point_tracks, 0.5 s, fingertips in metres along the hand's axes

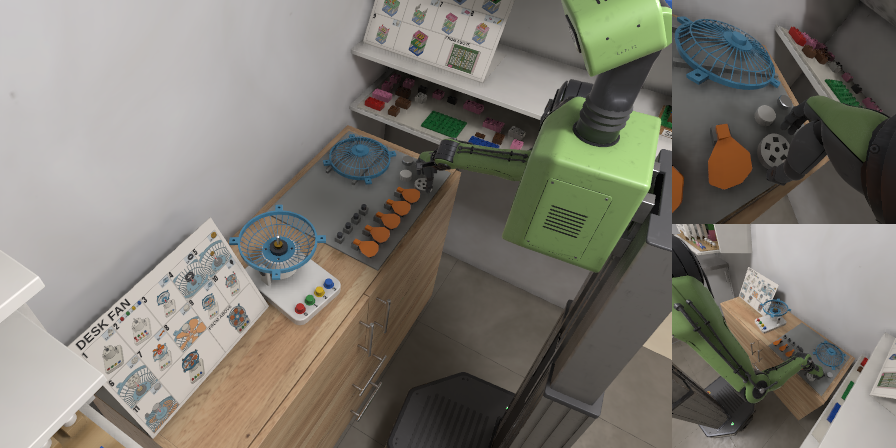R 282 -139 1740, -1 67 74, -15 -74 66, 67, tips 16 6 124, 23 88 125, 6 88 125, -10 40 66. Base. Camera 2041, 1 -67 -74
0: (429.1, 149.9, 1.651)
1: (427.5, 188.5, 1.711)
2: (420.4, 169.8, 1.768)
3 thumb: (0.016, 0.006, 0.124)
4 index: (0.023, 0.088, 0.125)
5 middle: (0.006, 0.088, 0.125)
6 ring: (-0.010, 0.040, 0.066)
base: (0.000, 0.000, 0.000)

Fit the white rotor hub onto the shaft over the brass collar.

0: (428.2, 154.9, 1.664)
1: (427.4, 192.9, 1.725)
2: (419.0, 174.5, 1.782)
3 thumb: (0.015, 0.006, 0.124)
